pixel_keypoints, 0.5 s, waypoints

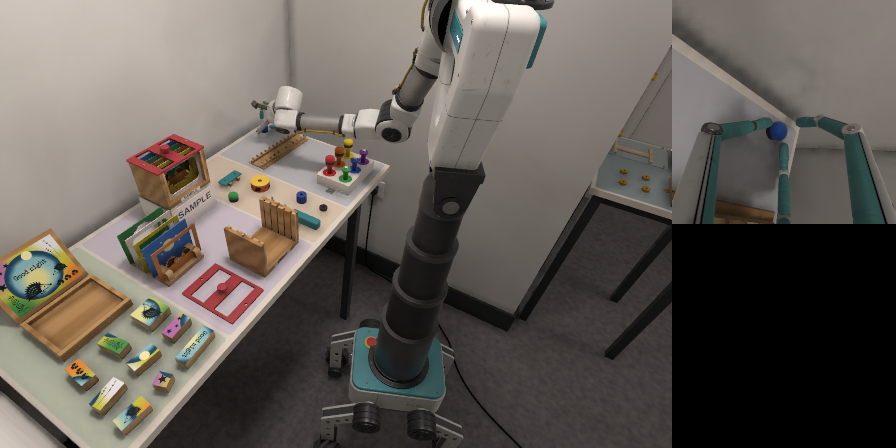R -274 -382 1529, -43 3 90, 58 -76 30, 42, tips 0 -27 200, 24 14 199, -24 14 199. Base. Camera 1595, 4 -74 -68

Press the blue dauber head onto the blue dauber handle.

R437340507422362505434343507t500500500i500500500m500500500 B500500500
